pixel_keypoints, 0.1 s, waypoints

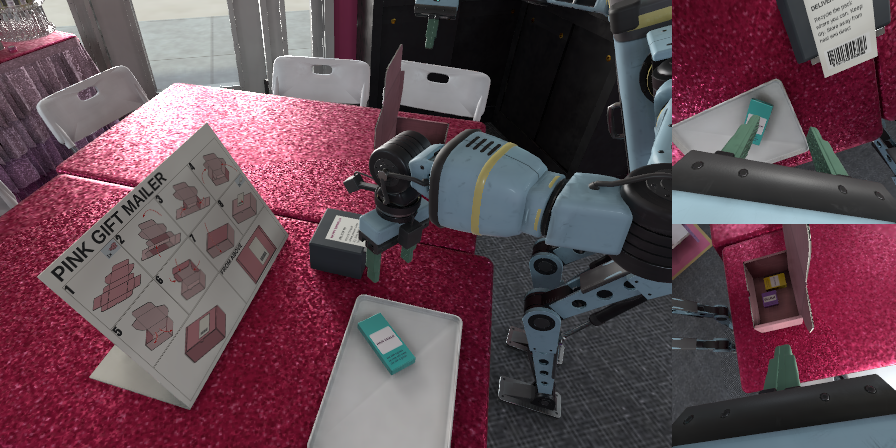R 259 -498 1199, -15 97 21, -95 -20 23, 0. L 94 69 746, 1 75 66, 80 -40 44, 66. Base. Camera 669, -1 -75 -66

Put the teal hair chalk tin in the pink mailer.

R600160499595230500588229500 L551551467567611467522644472 B500500500
